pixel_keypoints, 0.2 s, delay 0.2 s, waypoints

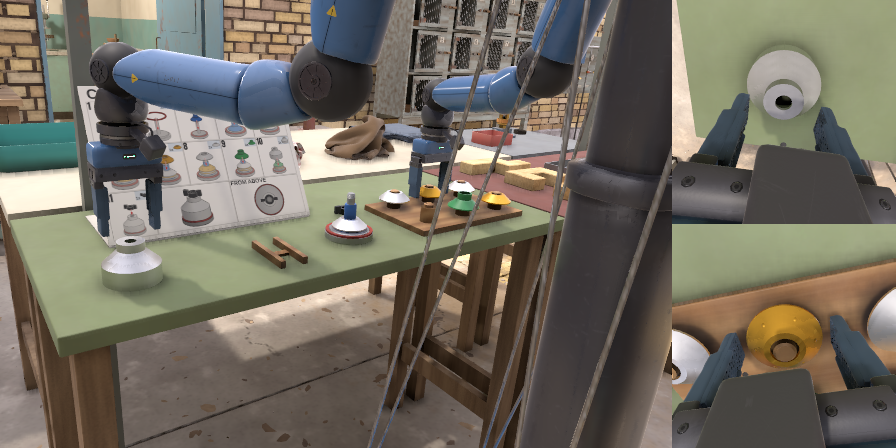R 223 -82 1314, -5 94 33, 82 -14 55, 84. L -312 -1 829, -6 94 32, 82 -14 55, 64. Base. Camera 379, 6 -94 -33

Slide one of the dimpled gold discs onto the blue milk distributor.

R597374500578451505603445495 L289380499322492499265503499 B500500500
